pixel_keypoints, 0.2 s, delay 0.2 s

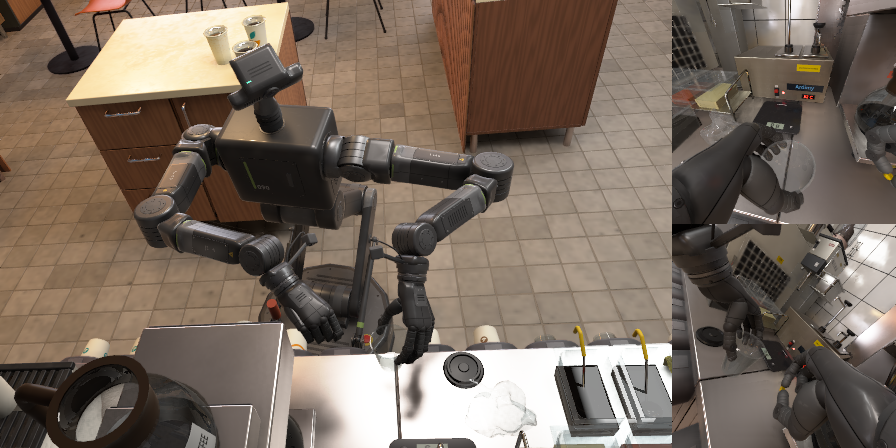R -10 234 1073, 35 80 48, 57 22 -79, 0, tips 18 36 106, 19 55 107, 6 44 64, -11 42 57, -22 41 52. L 113 248 1083, -42 79 44, -44 -60 67, 65, tips 15 -7 124, 21 -88 125, 4 -85 125, -12 -81 121, -28 -83 109. Camera 1071, -12 -70 -71

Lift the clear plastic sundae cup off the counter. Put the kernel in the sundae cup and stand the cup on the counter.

R505600505532667486538668485t500502499i501496498m500500500r500500500l501499501 L581615500545659496562696505t500493500i500505500m500503499r500500500
